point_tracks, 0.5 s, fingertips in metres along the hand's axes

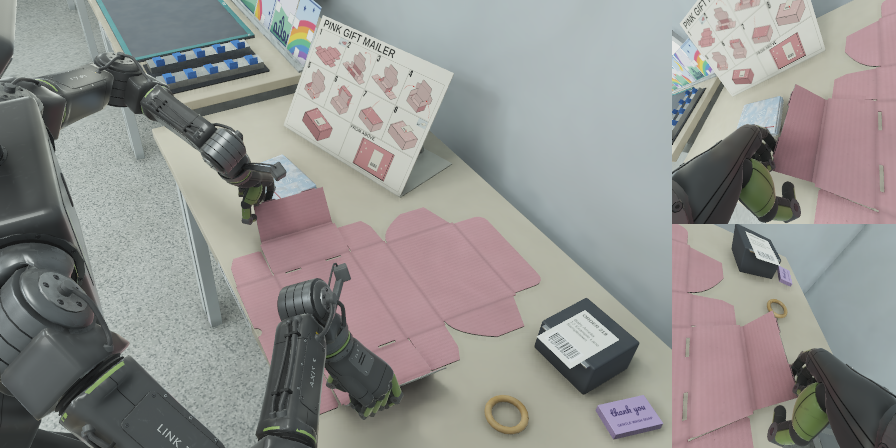R 38 274 999, -12 71 70, 93 33 -17, 24, tips 16 19 106, 17 72 108, 6 44 74, -10 40 66, -21 39 60. L -161 -17 1328, -5 83 55, -37 49 -79, 24, tips 16 -19 106, 17 -72 108, 6 -44 74, -10 -40 66, -21 -39 59. Base. Camera 1733, -1 -75 -66
0: (371.8, 354.4, 0.916)
1: (346.3, 392.3, 1.003)
2: (372.3, 402.7, 0.996)
3 thumb: (0.016, 0.019, 0.106)
4 index: (0.017, 0.072, 0.108)
5 middle: (0.006, 0.044, 0.074)
6 ring: (-0.010, 0.040, 0.066)
7 little: (-0.021, 0.039, 0.060)
10: (257.3, 164.1, 1.262)
11: (253.2, 220.0, 1.311)
12: (262.9, 209.9, 1.346)
13 thumb: (0.016, -0.019, 0.106)
14 index: (0.017, -0.072, 0.108)
15 middle: (0.006, -0.044, 0.074)
16 ring: (-0.010, -0.040, 0.066)
17 little: (-0.021, -0.039, 0.059)
base: (0.000, 0.000, 0.000)

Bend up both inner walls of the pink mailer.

0: (378.3, 379.3, 0.908)
1: (351.7, 415.3, 0.995)
2: (378.6, 426.2, 0.987)
3 thumb: (0.016, 0.020, 0.106)
4 index: (0.017, 0.074, 0.107)
10: (250.5, 163.6, 1.296)
11: (247.2, 218.3, 1.345)
12: (256.9, 207.9, 1.380)
13 thumb: (0.017, -0.019, 0.106)
14 index: (0.017, -0.075, 0.108)
